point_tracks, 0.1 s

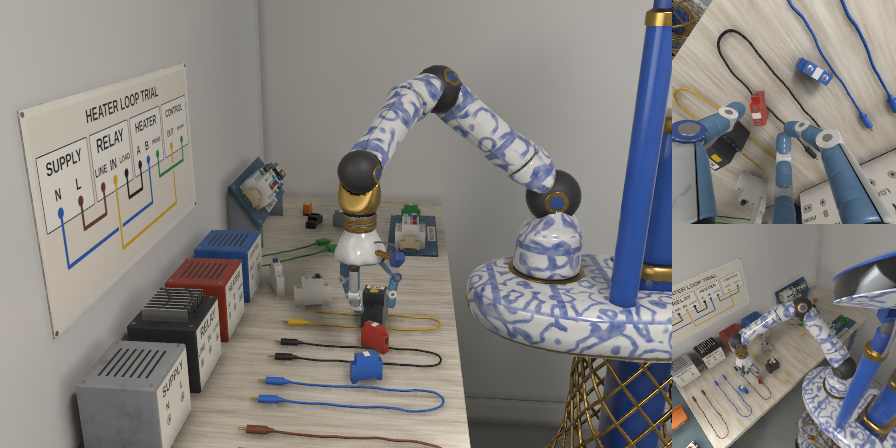R 45 147 1222, 2 94 34, -97 9 -21, 33, tips 0 -57 147, 7 4 147, -8 4 147. Base. Camera 647, -1 -95 -32
0: (359.0, 242.3, 1.182)
1: (373.3, 301.7, 1.228)
2: (345.3, 305.1, 1.217)
3: (0.000, -0.057, 0.147)
4: (0.007, 0.004, 0.147)
5: (-0.008, 0.004, 0.147)
base: (0.000, 0.000, 0.000)

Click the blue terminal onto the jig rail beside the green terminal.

0: (354.6, 259.1, 1.131)
1: (368.6, 320.5, 1.177)
2: (339.8, 324.3, 1.164)
5: (-0.007, 0.004, 0.147)
